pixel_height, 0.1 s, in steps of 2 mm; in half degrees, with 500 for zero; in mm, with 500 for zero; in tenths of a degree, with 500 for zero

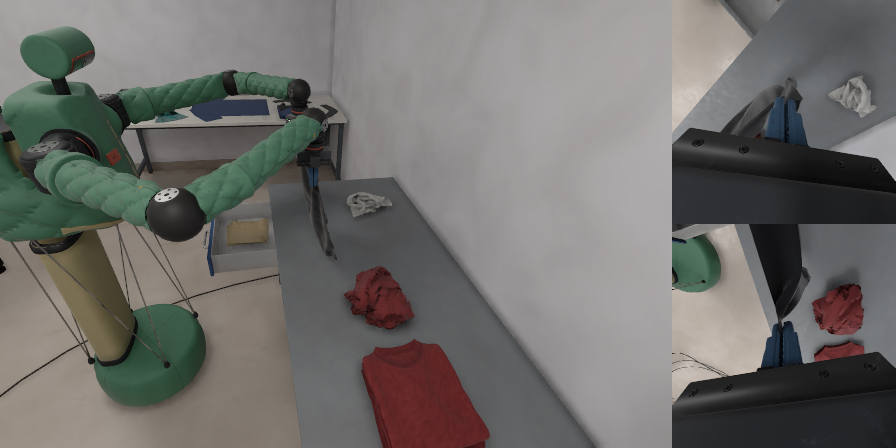R -48 564 1024, 0 100 1, 98 -1 22, 2. L -121 562 1358, 1 100 0, 66 0 75, 2. Base. Camera 1814, 3 58 81, 100 -5 0

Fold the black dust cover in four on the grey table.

R300181627499500500498 L289141628501501500501 B500500500
